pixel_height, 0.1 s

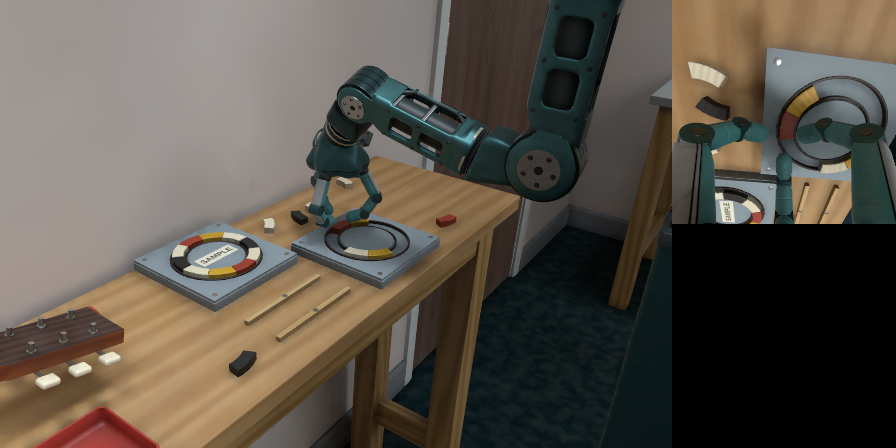R 14 473 957, 0 100 0, 50 0 -87, 32, tips 0 -27 137, 21 12 136, -19 11 135. Base. Camera 508, 1 45 89, 100 -3 0

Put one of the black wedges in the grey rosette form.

R322210041500503500505i503502500m497502501 B500500500
